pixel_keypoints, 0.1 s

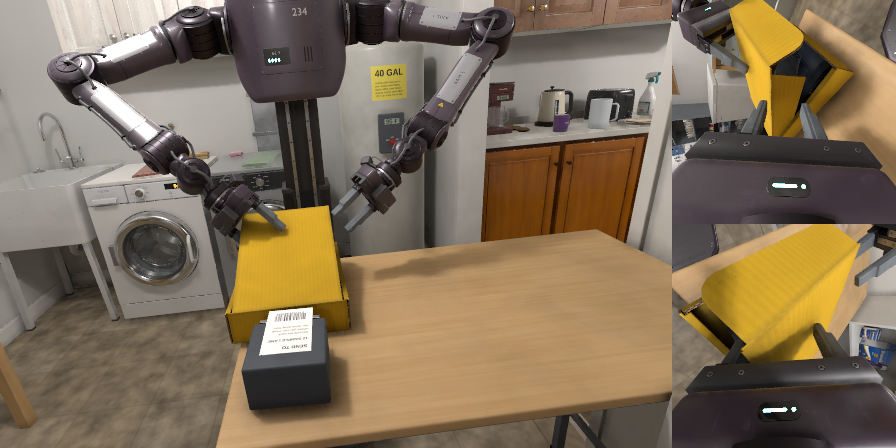R -152 32 841, 75 65 14, 62 -62 -48, 83. L 19 -11 853, -71 71 -6, 53 58 62, 48. Base. Camera 436, -8 -93 -35

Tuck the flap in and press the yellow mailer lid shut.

R390468500421539498443501502 L541430525511494518499474529 B500500500
